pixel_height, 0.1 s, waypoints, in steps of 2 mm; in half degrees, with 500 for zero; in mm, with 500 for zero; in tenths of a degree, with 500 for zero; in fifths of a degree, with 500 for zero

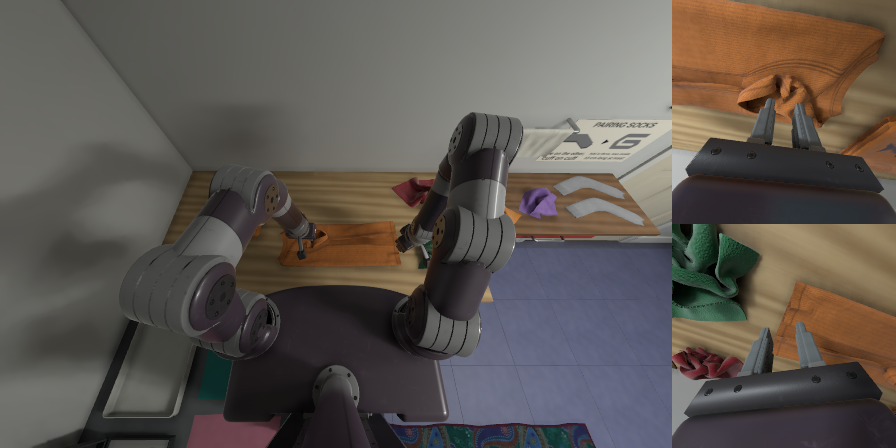R 260 751 342, 5 98 21, -86 14 -49, 34. L -106 768 383, 6 97 25, -100 5 6, 26. Base. Head 0 60. Camera 1649, 1 87 50, 100 -1 0

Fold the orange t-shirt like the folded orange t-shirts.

R404244449500499500500 L306236440500500500497
